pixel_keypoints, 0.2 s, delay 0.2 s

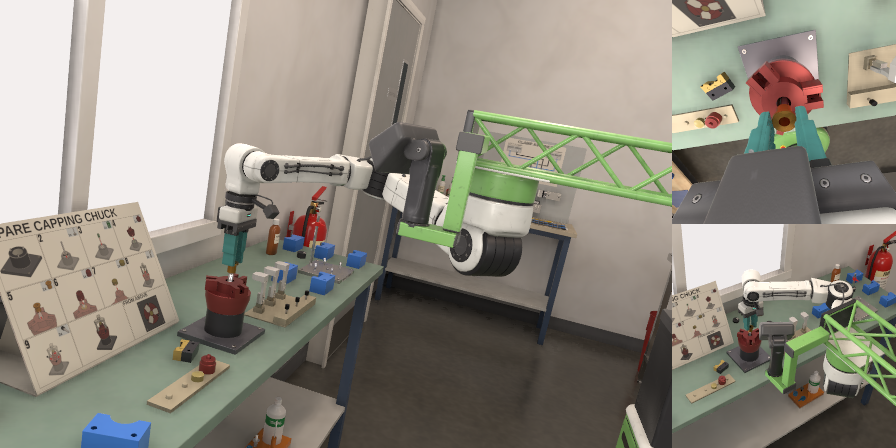R -236 79 1300, -16 97 20, 32 -14 94, 27. Base. Camera 564, 17 -96 -20

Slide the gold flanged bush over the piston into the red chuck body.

R402480502394557511398554492 B500500500
